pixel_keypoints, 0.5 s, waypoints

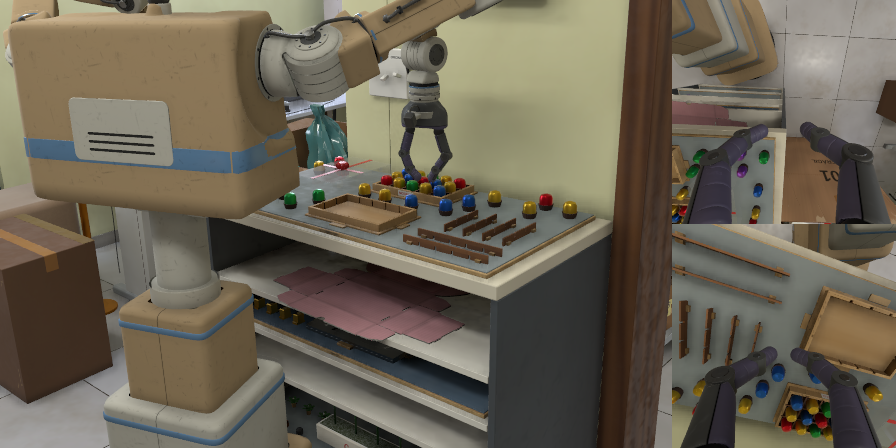R 175 -99 1581, 4 95 32, -87 -12 47, 14, tips 0 -15 146, 0 15 146. L -392 -198 1757, 4 95 32, -78 -17 60, 35, tips 0 26 147, 0 -25 146. Base. Camera 550, -4 -95 -32

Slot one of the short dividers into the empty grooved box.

R625379518631467516618463520t500500501i500500500 L316283500315363499329366501t500500500i500500501 B500500500
